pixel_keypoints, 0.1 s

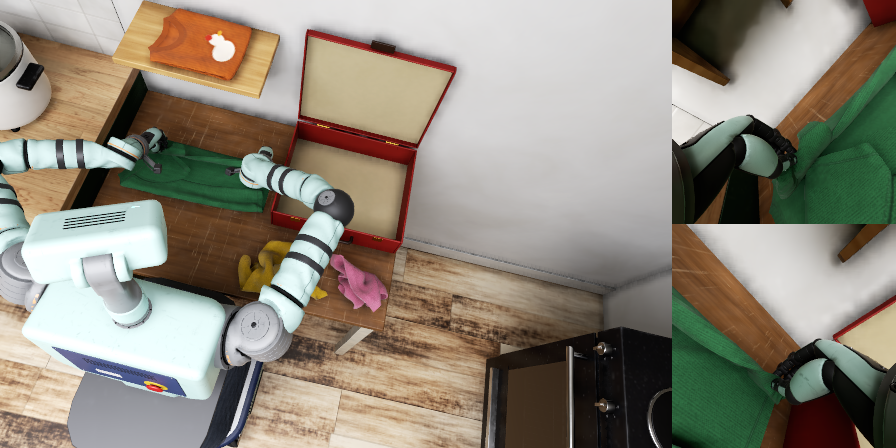R -216 -179 1347, -10 30 95, 24 -92 31, 0, tips 15 38 102, 19 48 105, 4 44 104. L -511 -224 1291, -8 22 97, -25 94 -23, 0, tips 16 -39 102, 20 -48 106, 5 -44 104. Base. Camera 2036, 12 -38 -92

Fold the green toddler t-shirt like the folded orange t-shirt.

R426388500427419500429410500t502522488i497481490m500494497 L311367503324398501326389502t501477487i496521490m499506496 B500500500
